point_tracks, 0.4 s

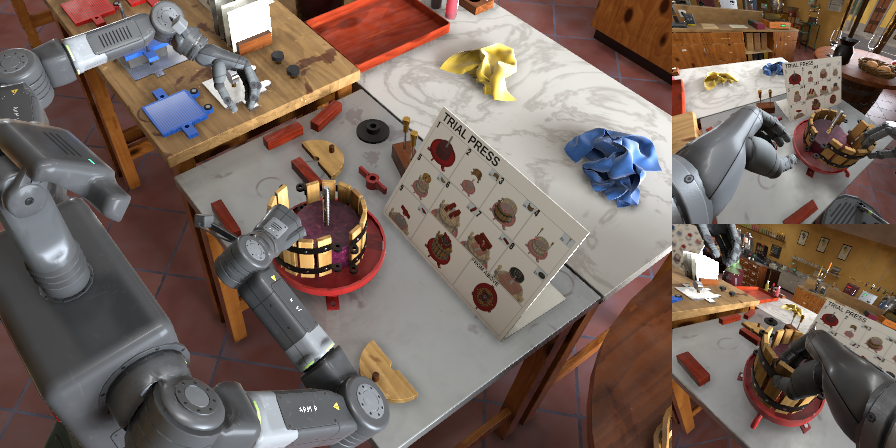R -121 15 1275, -8 21 97, 59 -78 21, 8, tips 16 34 124, 22 59 126, 4 53 125, -12 51 121, -27 55 109. L -199 -253 1346, 24 95 19, -94 28 -21, 20, tips 15 -29 125, 21 -64 125, 4 -64 126, -12 -64 122, -28 -67 110. Base. Camera 1185, 0 -63 -78
0: (273.1, 217.0, 1.158)
1: (270.0, 235.7, 1.272)
2: (278.5, 224.9, 1.278)
3: (0.016, 0.034, 0.124)
4: (0.022, 0.059, 0.126)
5: (0.004, 0.053, 0.125)
6: (-0.012, 0.051, 0.121)
7: (-0.027, 0.055, 0.109)
10: (225.3, 45.9, 1.324)
11: (231.5, 105.3, 1.342)
12: (249.9, 100.8, 1.350)
13: (0.015, -0.029, 0.125)
14: (0.021, -0.064, 0.125)
15: (0.004, -0.064, 0.126)
16: (-0.012, -0.064, 0.122)
17: (-0.028, -0.067, 0.110)
base: (0.000, 0.000, 0.000)

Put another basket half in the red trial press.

0: (277.5, 216.0, 1.170)
1: (275.8, 234.1, 1.284)
2: (281.9, 226.5, 1.288)
3: (0.013, 0.061, 0.113)
4: (0.020, 0.043, 0.119)
5: (0.005, 0.048, 0.122)
6: (-0.012, 0.048, 0.120)
7: (-0.027, 0.053, 0.108)
10: (225.2, 45.9, 1.323)
11: (231.4, 105.3, 1.341)
12: (249.9, 100.8, 1.350)
13: (0.016, -0.028, 0.125)
